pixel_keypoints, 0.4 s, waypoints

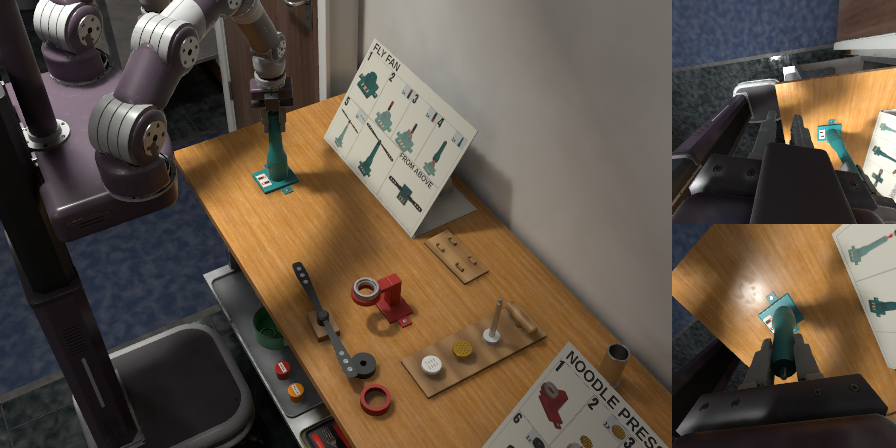R -146 -234 1810, 0 68 73, 100 -6 5, 29. L -407 -388 1838, 0 69 72, 98 -13 13, 24. Base. Camera 2121, 0 -69 -72

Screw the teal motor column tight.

R434290500424353500451352500 L323194500340258500322261500 B500500500
